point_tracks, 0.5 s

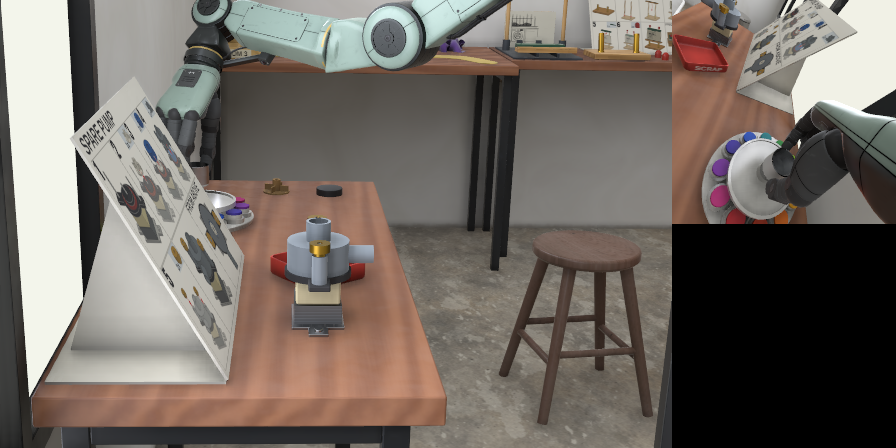R -228 -92 1630, -2 96 28, -34 26 -90, 30, tips 19 22 149, 20 90 150, 8 52 90, -13 48 80. Base. Camera 466, 2 -96 -28
0: (193.1, 92.6, 1.596)
1: (201.5, 163.2, 1.652)
2: (187.0, 169.5, 1.607)
3: (0.019, 0.022, 0.149)
4: (0.020, 0.090, 0.150)
5: (0.008, 0.052, 0.090)
6: (-0.013, 0.048, 0.080)
base: (0.000, 0.000, 0.000)

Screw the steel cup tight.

0: (193.6, 92.9, 1.596)
1: (201.1, 163.9, 1.649)
2: (188.5, 169.2, 1.611)
3: (0.019, 0.029, 0.149)
4: (0.020, 0.084, 0.150)
5: (0.008, 0.053, 0.089)
